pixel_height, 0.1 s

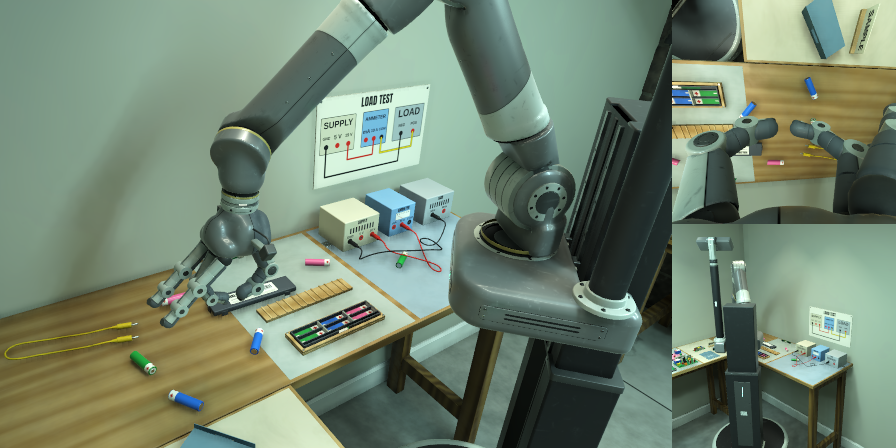R -147 556 750, -8 99 -6, -80 -10 -59, 14, tips 0 -20 158, 30 125 157, 0 18 160, -30 125 157. Base. Camera 753, 3 47 88, 100 -6 0

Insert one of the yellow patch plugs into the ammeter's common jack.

R229300193500505500501t500500500i500500500m500500500r500499500 B500500500
